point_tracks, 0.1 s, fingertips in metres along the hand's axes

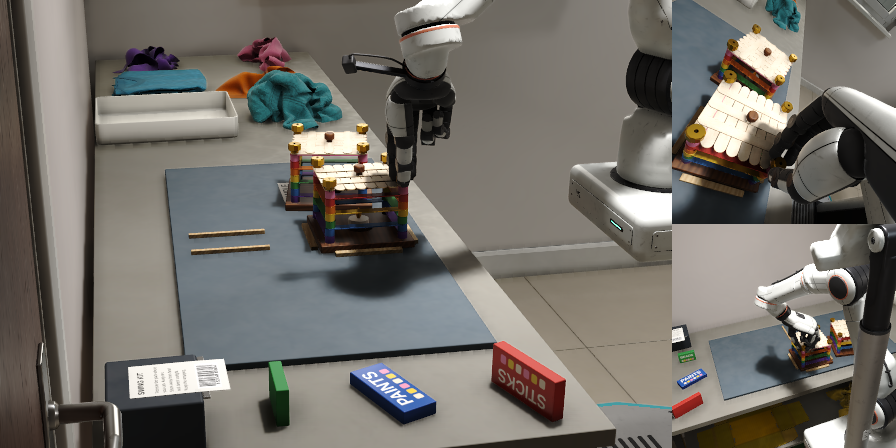R 109 -86 1819, -1 93 36, 1 -36 93, 11, tips 21 50 176, 34 81 178, 8 83 177, -15 61 79, -31 59 72. Base. Camera 711, 0 -93 -36
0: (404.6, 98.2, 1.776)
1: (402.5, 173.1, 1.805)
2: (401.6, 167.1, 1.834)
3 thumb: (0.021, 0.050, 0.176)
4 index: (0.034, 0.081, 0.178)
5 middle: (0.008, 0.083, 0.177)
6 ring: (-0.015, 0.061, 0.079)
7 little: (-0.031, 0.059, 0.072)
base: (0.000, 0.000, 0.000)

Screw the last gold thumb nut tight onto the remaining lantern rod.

0: (403.2, 99.2, 1.778)
1: (399.4, 172.9, 1.812)
2: (404.7, 169.5, 1.828)
3 thumb: (0.024, 0.066, 0.171)
4 index: (0.032, 0.072, 0.175)
5 middle: (0.008, 0.077, 0.174)
7 little: (-0.030, 0.059, 0.073)
